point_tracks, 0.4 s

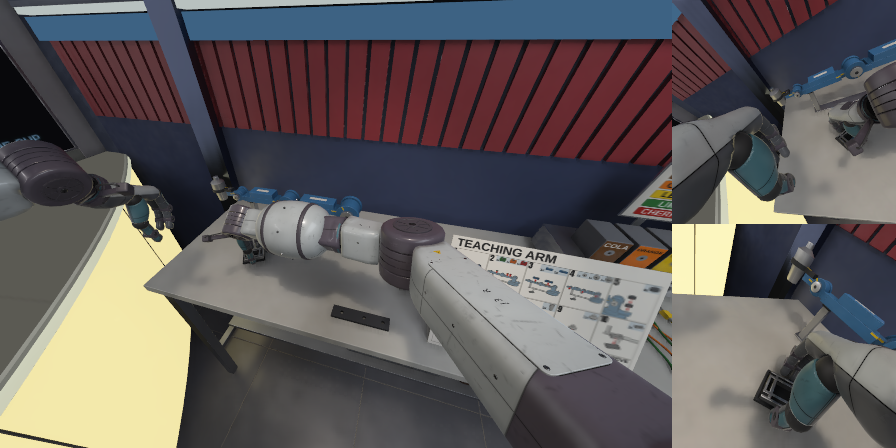R -310 103 834, -1 78 62, -25 -61 76, 58, tips 21 18 154, 30 96 155, 5 96 154. L -472 14 603, 1 78 63, 13 63 -77, 28, tips 21 -34 153, 30 -83 154, 5 -82 154. Base. Head 3 39. Camera 1483, 0 -78 -63
0: (243.7, 225.8, 0.760)
1: (251.3, 258.3, 0.805)
2: (252.0, 243.7, 0.864)
3: (0.021, 0.018, 0.154)
4: (0.030, 0.096, 0.155)
5: (0.005, 0.096, 0.154)
10: (134.4, 189.6, 0.528)
11: (155.4, 234.3, 0.585)
12: (163.9, 222.8, 0.622)
13: (0.021, -0.034, 0.153)
14: (0.030, -0.083, 0.154)
15: (0.005, -0.082, 0.154)
base: (0.000, 0.000, 0.000)
head: (0.053, 0.681)

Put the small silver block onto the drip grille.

0: (243.7, 225.4, 0.759)
1: (251.4, 258.2, 0.803)
2: (252.1, 243.1, 0.864)
4: (0.030, 0.099, 0.155)
5: (0.006, 0.098, 0.154)
10: (134.3, 189.7, 0.528)
11: (155.4, 234.4, 0.585)
12: (163.8, 222.9, 0.622)
15: (0.005, -0.083, 0.154)
